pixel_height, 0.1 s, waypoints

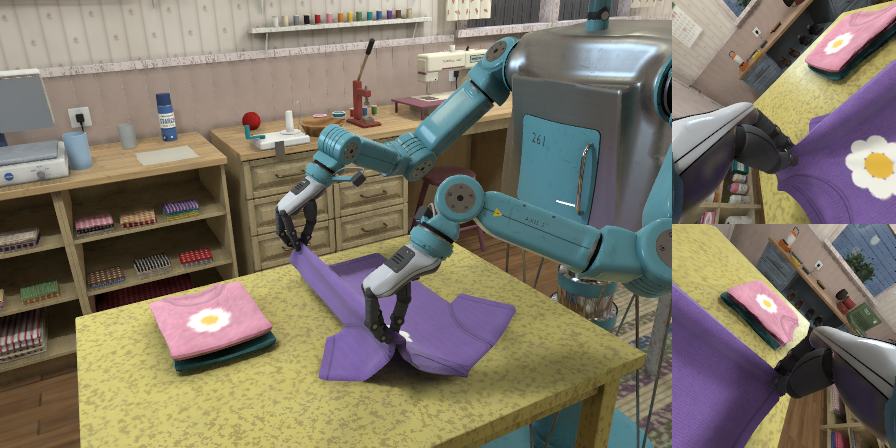R -100 458 1006, -4 100 -2, -90 -4 -43, 0, tips 15 36 125, 21 49 125, 6 50 125. L 55 458 680, -3 100 -2, 90 4 44, 0, tips 15 -35 125, 21 -50 126, 4 -50 125. Base. Camera 547, -2 38 92, 100 5 0

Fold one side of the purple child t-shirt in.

R296239098500500500500t503532485i498480490m499492495 L385325097500500501501t504466484i497521490m501510495 B500500500
